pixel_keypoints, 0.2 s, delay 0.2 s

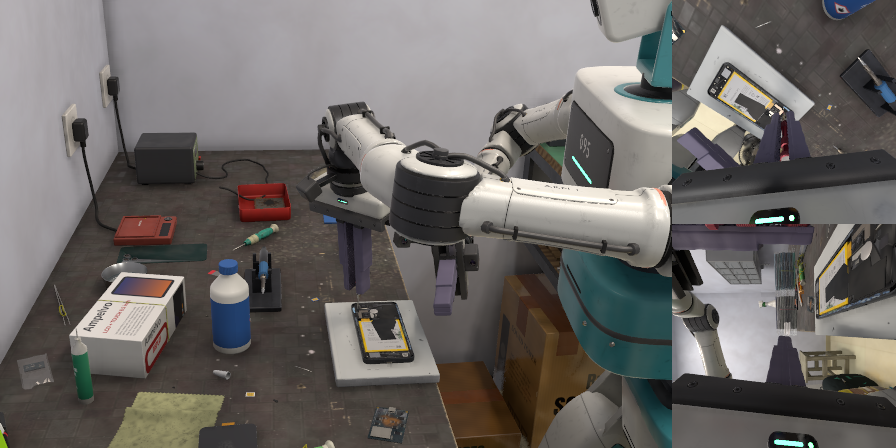R 154 117 1122, -20 44 -87, 16 89 42, 0. L 32 90 1205, 6 87 49, -80 -25 54, 11. Base. Camera 646, 1 -91 -41

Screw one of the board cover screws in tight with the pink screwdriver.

R611559500604609499606631501 L526484498516587490527583509 B500500500
